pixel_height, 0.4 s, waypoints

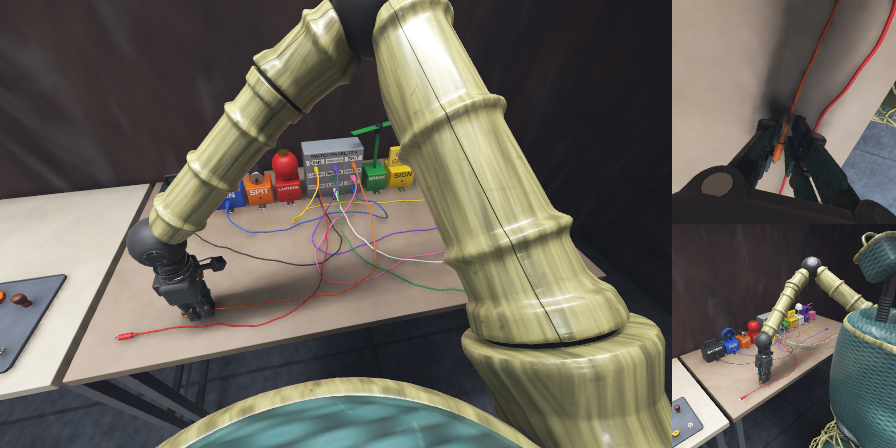R -311 572 304, -3 100 -1, 23 0 -97, 14. Base. Head -13 44. Camera 590, 0 70 71, 100 0 0

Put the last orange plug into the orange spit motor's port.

R201306021500502501491 B500500500
